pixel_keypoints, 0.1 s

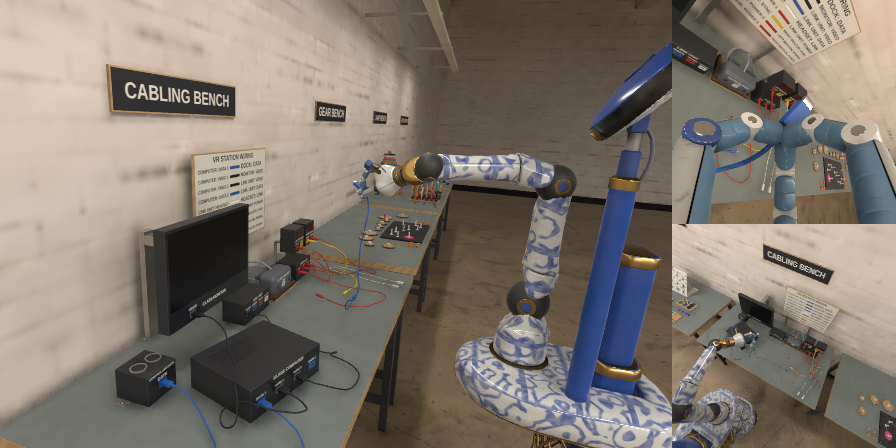R 79 -109 1255, -65 15 75, 55 -59 60, 0, tips 0 -9 134, 5 3 131, -8 6 134. Base. Camera 702, 6 -97 -24

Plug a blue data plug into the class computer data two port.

R551446470517467464524455477t500523478i475485470m528482466 B500500500
